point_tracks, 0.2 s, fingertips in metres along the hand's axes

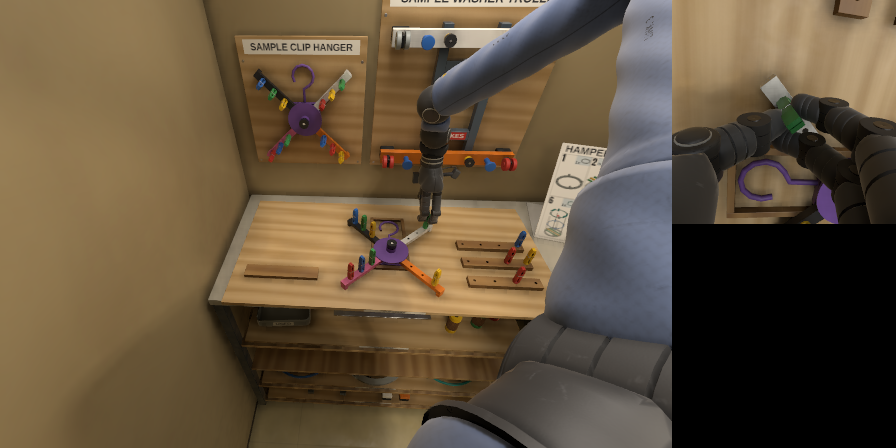R 281 -24 986, 6 82 57, 0 57 -82, 0, tips 0 -8 175, 15 15 178, -15 0 173. Base. Head -32 41. Camera 1544, -1 -74 -67
0: (428.4, 181.2, 0.917)
1: (423.5, 213.5, 0.994)
2: (425.0, 217.0, 0.978)
3 thumb: (0.000, -0.008, 0.175)
4 index: (0.015, 0.015, 0.178)
5 middle: (-0.015, 0.000, 0.173)
base: (0.000, 0.000, 0.000)
head: (-0.562, 0.720)

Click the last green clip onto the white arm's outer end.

0: (428.1, 185.2, 0.926)
1: (423.2, 217.0, 1.003)
2: (424.6, 220.5, 0.987)
3 thumb: (0.000, 0.021, 0.157)
4 index: (0.015, -0.015, 0.164)
5 middle: (-0.015, -0.014, 0.166)
